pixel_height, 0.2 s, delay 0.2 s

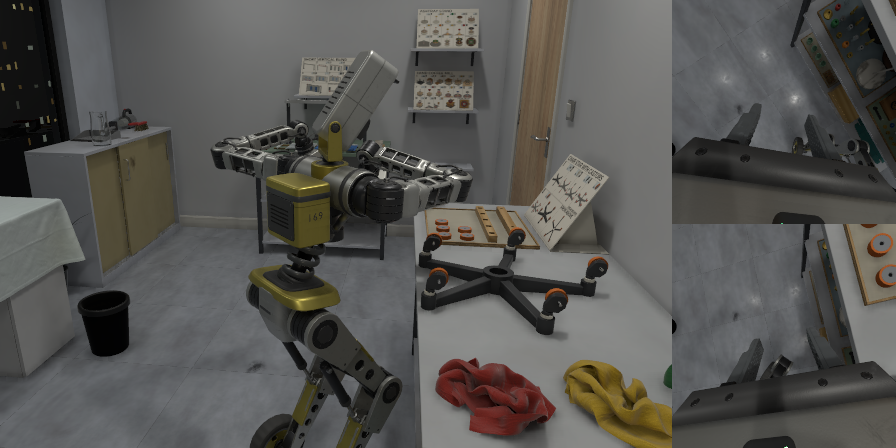R 117 467 1703, 7 87 50, 99 0 -15, 62. L -74 452 1967, 30 93 22, 60 0 -80, 62. Base. Camera 634, 0 31 95, 100 0 0

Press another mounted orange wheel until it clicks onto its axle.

R373201164498512503506 L315177182
